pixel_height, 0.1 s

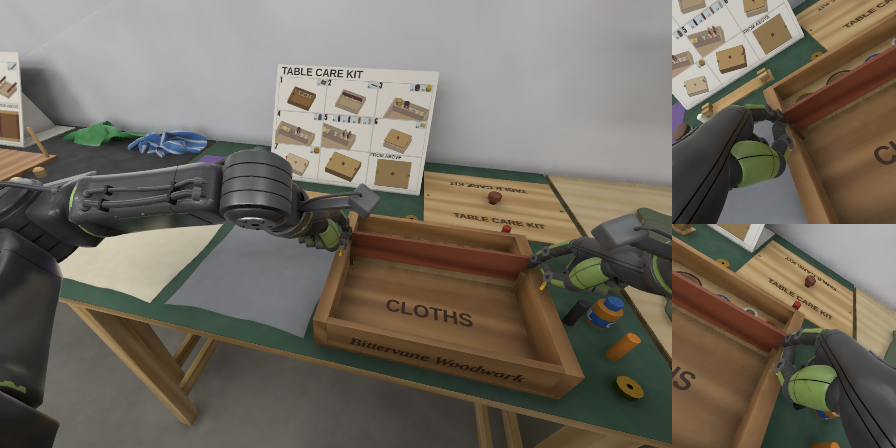R 314 340 256, -17 98 4, 24 1 97, 0, tips 32 78 94, 30 110 121, 5 40 64, -10 38 59, -22 38 54. L -6 341 332, 17 99 -4, -23 0 -97, 0, tips 33 -78 95, 30 -110 121, 6 -40 64, -10 -38 59, -22 -38 54. Base. Camera 414, 0 63 78, 100 0 0

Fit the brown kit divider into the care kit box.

R554296073500499500500t500501501i502500500m500500500r500500500l500500500 L331258073500501500500t500500500i503500499m500500500r500500500l500500500 B500500500
